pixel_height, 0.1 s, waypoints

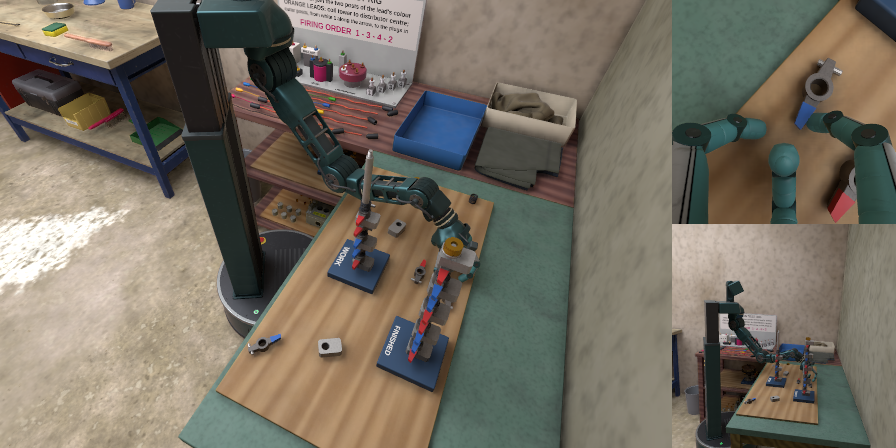R 315 824 575, 8 86 -50, -96 20 19, 40, tips 0 -29 145, 30 17 152, 19 -11 99. Base. Camera 842, 1 73 68, 100 -2 0

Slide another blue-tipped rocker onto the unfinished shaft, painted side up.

R458279018500500500499t500500500i500500501m500500500
